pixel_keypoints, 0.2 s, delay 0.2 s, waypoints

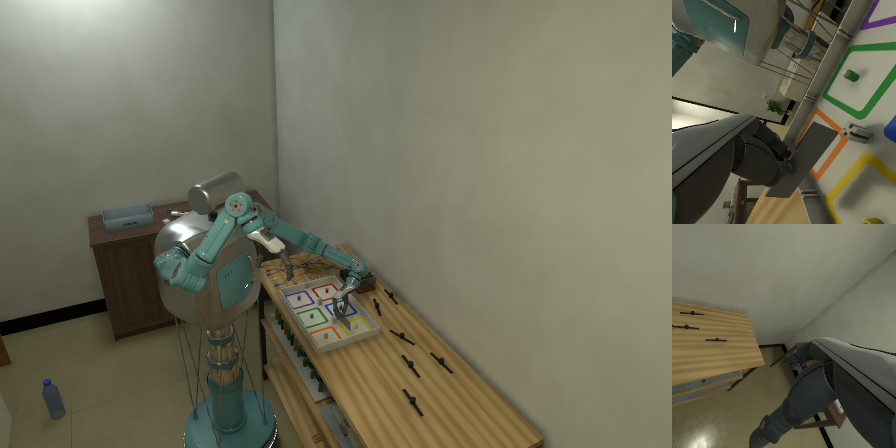R -186 136 1396, -3 89 46, 88 24 -41, 96, tips 15 -12 123, 21 106 124, 4 106 125. L 27 401 2057, 9 99 4, 88 -10 46, 0, tips 15 -42 123, 21 -52 125, 4 -53 125. Base. Camera 1406, 3 -89 -46

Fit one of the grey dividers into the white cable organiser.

R436513500 L503595501507635500503636501t507458472i497528482m500515491 B500500500
